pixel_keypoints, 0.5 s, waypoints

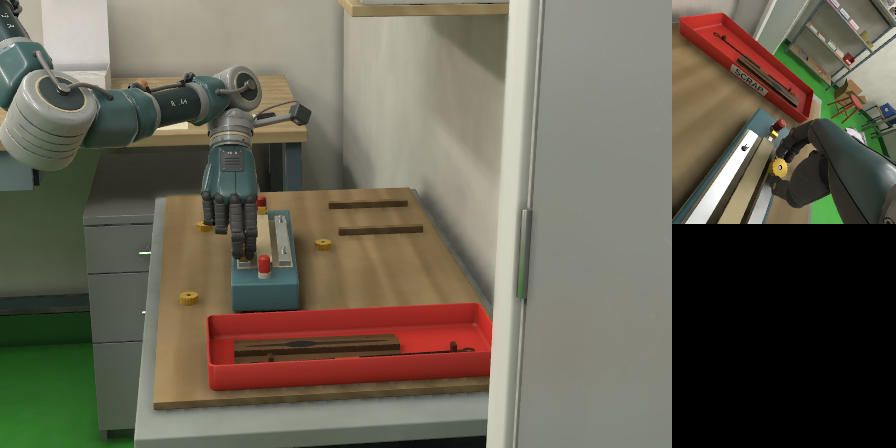R -132 30 1589, -1 95 32, 9 32 -94, 25, tips 16 28 124, 24 68 125, 6 68 125, -10 40 65, -21 39 58. Base. Camera 623, 0 -95 -32

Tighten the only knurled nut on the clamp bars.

R407408500395524496423536504t499494501i500502500m500502500r500500501l500500501 B500500499
